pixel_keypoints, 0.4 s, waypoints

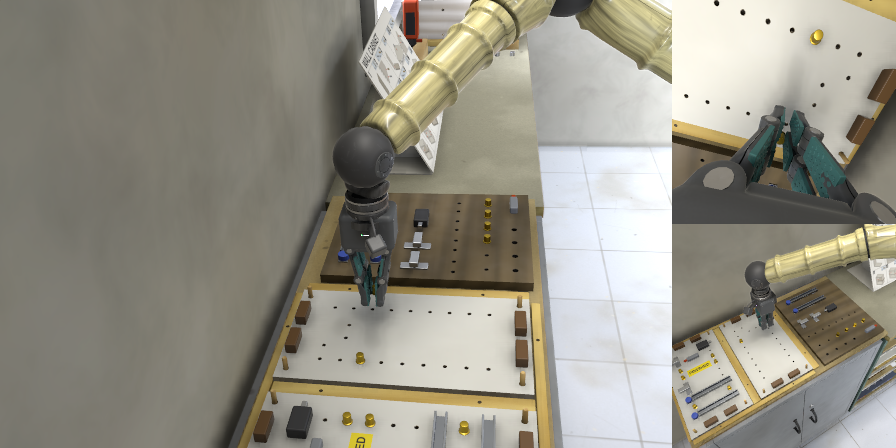R 60 101 1159, 9 85 52, -98 -2 20, 10. Base. Camera 777, -9 -85 -52

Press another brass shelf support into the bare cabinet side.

R528513505539608505527607504 B500500500
